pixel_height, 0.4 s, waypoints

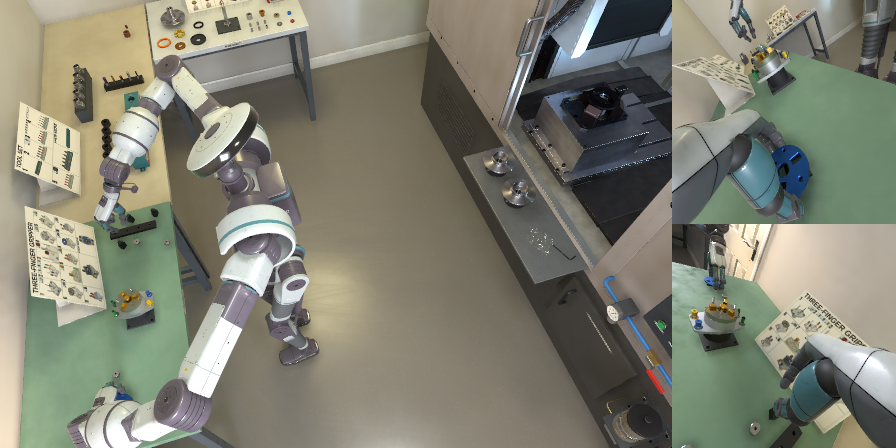R -948 1614 1040, 1 100 -1, -64 0 -77, 7, tips 21 38 153, 24 77 155, 9 54 93. L -854 1782 381, -1 100 0, 28 0 -96, 86, tips 22 -5 154, 30 -112 155, 6 -111 155. Base. Camera 1805, -4 84 53, 100 5 0

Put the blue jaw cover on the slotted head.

R118224191500500500501t500500500m500500500 L116394064500501500485t501488501i500507500m500505500 B500500500
